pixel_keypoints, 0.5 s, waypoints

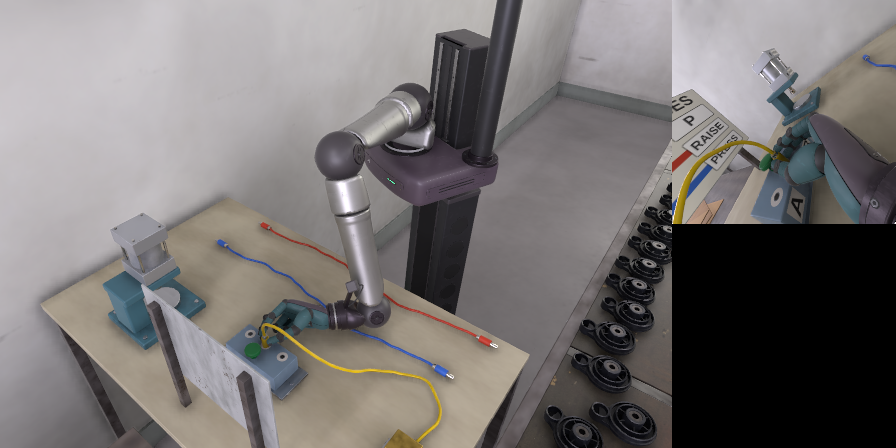R -143 233 1012, -70 52 -49, -72 -49 50, 9, tips 17 32 125, 24 56 127, 5 56 125, -10 42 58, -22 41 52. Base. Camera 861, -1 -80 -60

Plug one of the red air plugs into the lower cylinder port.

R473614500439676494424654505t498491499i500513499m501514500r500498508l501499507
